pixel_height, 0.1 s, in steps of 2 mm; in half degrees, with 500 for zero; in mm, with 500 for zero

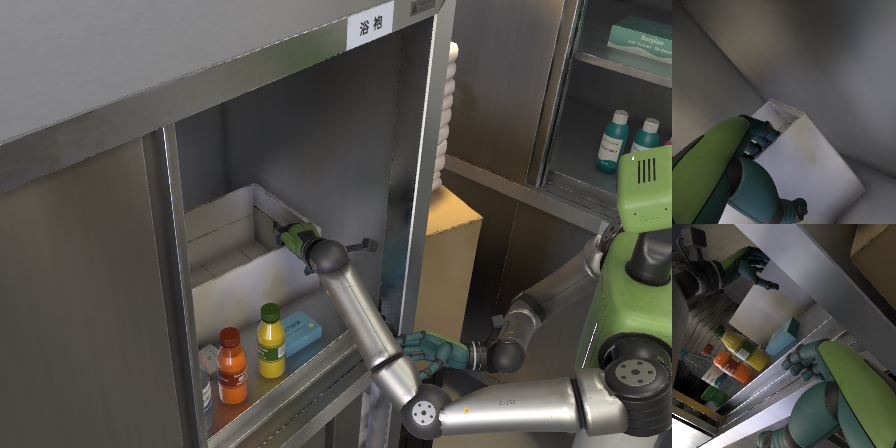R 177 1086 1057, -80 3 -60, -60 0 80, 77, tips 15 1 124, 21 93 125, 4 93 125, -13 93 122, -28 95 107. L -41 979 1266, -17 89 42, 35 45 -82, 60, tips 15 -10 124, 20 -86 125, 4 -84 126, -13 -84 121, -27 -87 109. Camera 2151, 2 58 82, 100 -3 0

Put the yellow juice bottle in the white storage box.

R404361532t501500500i500500500m500500500r500500500l499500500 L307258586500500500499t500500500i500502500m500500500r500500500l500500500
